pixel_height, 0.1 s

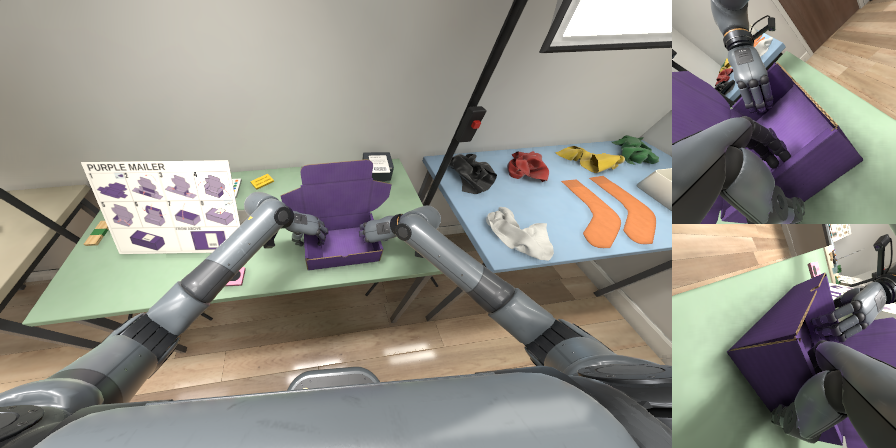R 126 639 447, -1 85 52, -99 5 -10, 3, tips 16 36 123, 24 54 123, 6 56 123, -13 56 120. L -88 620 412, -2 99 10, -98 0 -19, 47, tips 17 -19 124, 27 -79 124, 6 -84 125, -15 -79 121. Base. Head -4 52. Camera 661, 0 79 62, 100 0 0

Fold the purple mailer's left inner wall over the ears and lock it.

R371237010498500499497t507534484i499482492m500493497r500498499 L308241033500500500492t500496500i500504500m500504500r501505500 B500500500
